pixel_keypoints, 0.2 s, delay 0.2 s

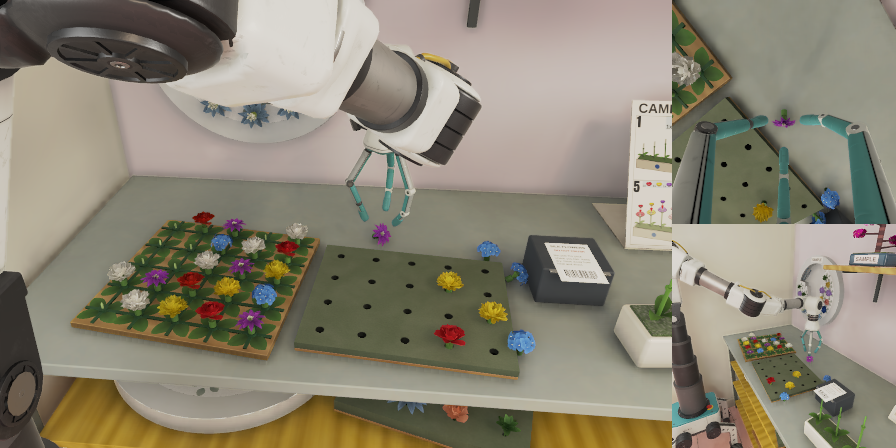R 93 -20 1071, 0 86 51, 97 -11 19, 56, tips 0 -34 199, 30 17 200, -30 17 200. Base. Camera 604, 1 -86 -52

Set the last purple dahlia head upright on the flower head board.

R546431522527514520562506519t500500500i501501500m500500500 B500500500
